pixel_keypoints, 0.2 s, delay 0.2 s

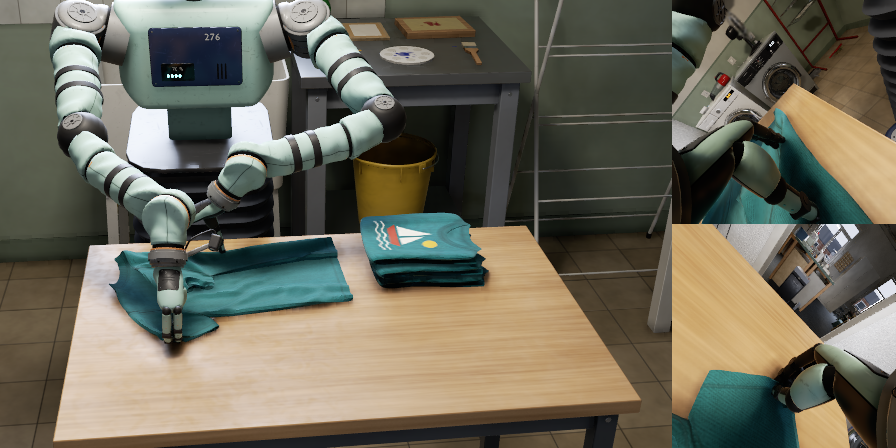R -269 186 1650, -2 88 47, 3 47 -88, 0, tips 13 37 102, 18 47 104, 3 47 104. L -267 49 1874, -3 89 45, 99 -4 16, 81, tips 12 9 103, 18 -86 105, 3 -88 106. Base. Camera 941, 2 -89 -46

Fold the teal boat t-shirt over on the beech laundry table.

R336570499t501508497i500492497m500499500 L358463504386546503336549504t500500500i500498499m500500500 B500500500
